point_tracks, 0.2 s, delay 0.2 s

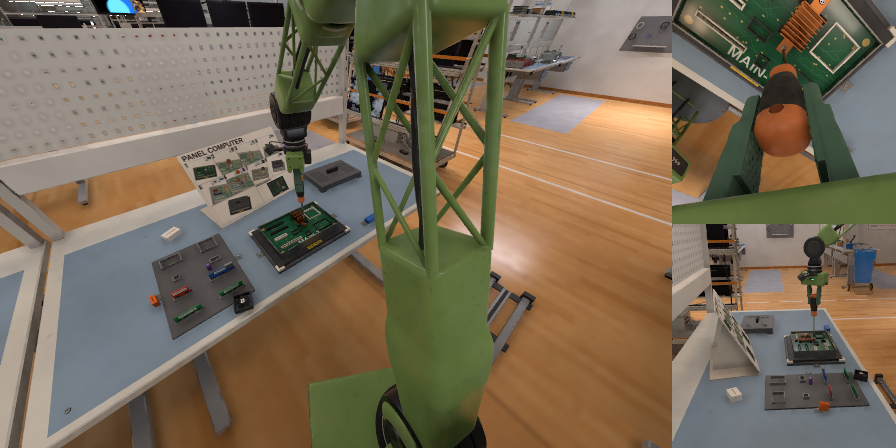R -120 -119 747, 0 75 67, -7 -66 74, 31. Base. Camera 618, 0 -75 -66
0: (294.9, 152.9, 0.667)
1: (298.7, 191.5, 0.728)
2: (299.4, 183.2, 0.766)
base: (0.000, 0.000, 0.000)

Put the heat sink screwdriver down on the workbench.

0: (304.4, 134.0, 0.660)
1: (307.7, 173.8, 0.725)
2: (306.1, 167.8, 0.755)
